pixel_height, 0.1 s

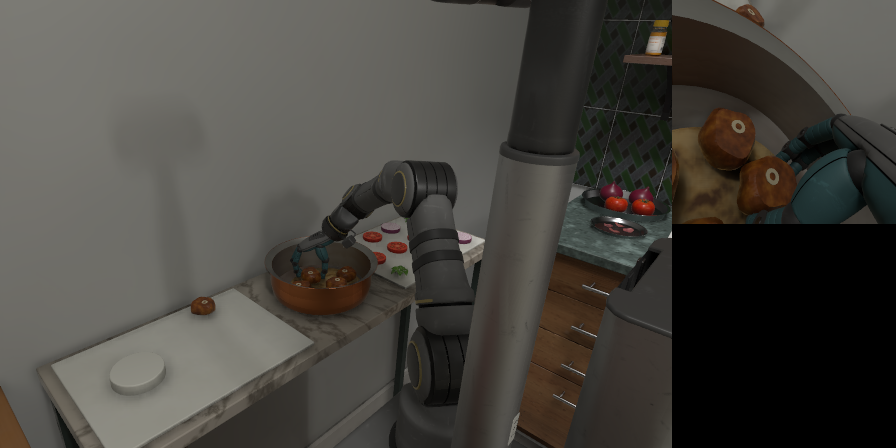R -48 552 980, -1 100 0, -99 -1 16, 42, tips 13 11 105, 18 67 106, 3 65 106. Base. Camera 586, 1 40 92, 100 -2 0

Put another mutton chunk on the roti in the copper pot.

R309275028500500500498t500500500 B500500500
